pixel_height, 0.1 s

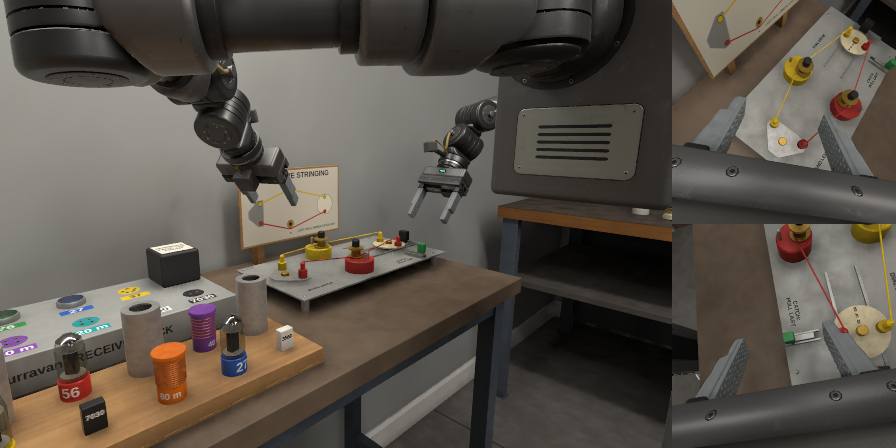R 212 180 946, -47 76 -44, -69 -1 72, 77. L -123 117 799, 24 69 68, 94 1 -34, 77. Base. Camera 309, 0 21 98, 100 0 0

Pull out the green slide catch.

R431198164500500500500 L272196192500500500500 B500500500
